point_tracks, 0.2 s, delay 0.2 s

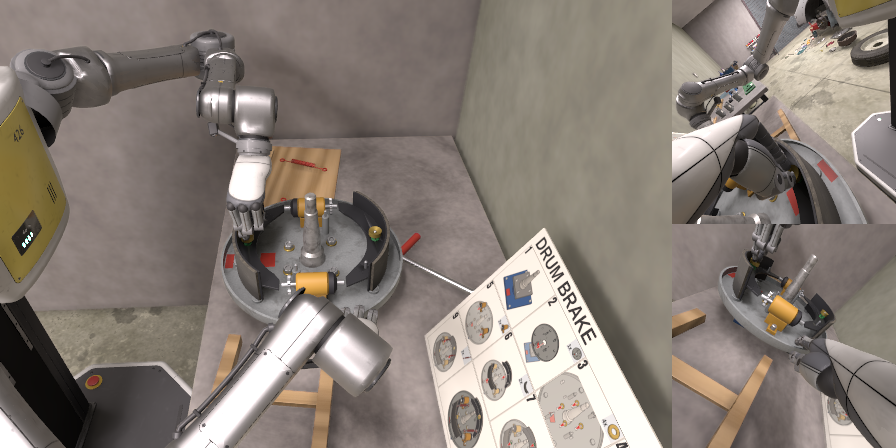R 19 243 830, 0 75 66, 11 -65 75, 39, tips 31 105 101, 29 155 105, 5 166 109, -19 156 105. L -172 12 973, 1 77 64, 9 -64 76, 0, tips 17 -40 134, 17 -61 135, 7 -47 80, -11 -43 71. Base. Camera 804, 0 -76 -65
0: (347.8, 324.9, 0.751)
1: (344.7, 385.7, 0.808)
2: (348.2, 354.5, 0.852)
3: (0.031, 0.105, 0.101)
4: (0.029, 0.155, 0.105)
5: (0.005, 0.166, 0.109)
6: (-0.019, 0.156, 0.105)
10: (238.1, 178.1, 0.896)
11: (247.3, 225.7, 0.980)
12: (245.0, 232.4, 0.965)
13: (0.017, -0.040, 0.134)
14: (0.017, -0.061, 0.135)
15: (0.007, -0.047, 0.080)
16: (-0.011, -0.043, 0.071)
base: (0.000, 0.000, 0.000)

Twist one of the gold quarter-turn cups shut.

0: (348.2, 325.2, 0.752)
1: (344.9, 385.8, 0.808)
2: (348.3, 355.7, 0.852)
5: (0.004, 0.162, 0.114)
6: (-0.019, 0.156, 0.106)
10: (238.4, 182.0, 0.901)
11: (248.7, 228.6, 0.987)
12: (242.8, 234.7, 0.973)
13: (0.018, -0.053, 0.130)
14: (0.019, -0.048, 0.131)
15: (0.007, -0.047, 0.076)
16: (-0.011, -0.043, 0.068)
